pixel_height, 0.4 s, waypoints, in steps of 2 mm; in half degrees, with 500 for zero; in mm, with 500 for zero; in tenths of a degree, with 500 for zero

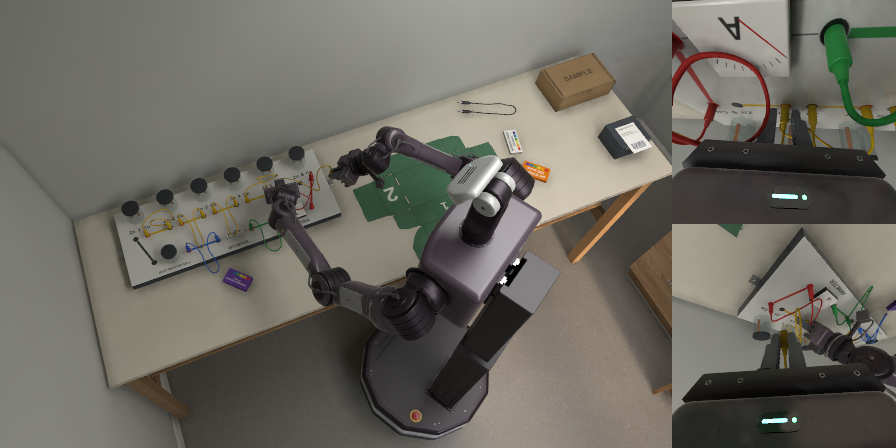R -10 1568 980, -59 77 26, -40 0 -92, 11. L -195 1698 1002, -16 77 62, -97 0 -25, 20. Base. Camera 2612, 0 89 45, 100 0 0

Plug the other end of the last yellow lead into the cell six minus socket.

R330172521500505500495 L278187486500500500499 B500500500
